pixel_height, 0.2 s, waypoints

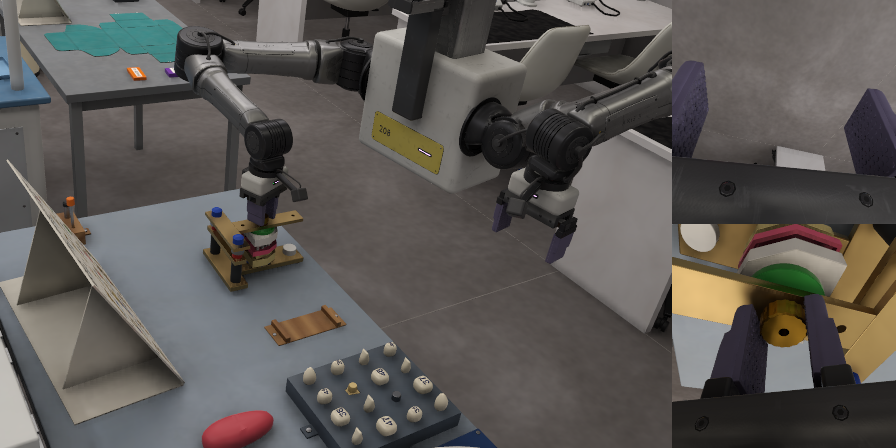R -51 818 1352, 0 100 0, -54 0 -84, 29. L 387 602 1014, 0 100 0, -68 0 74, 94. Base. Camera 948, 7 52 85, 99 -13 0

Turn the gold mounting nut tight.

R261215125500502500510 L527236346 B500501500
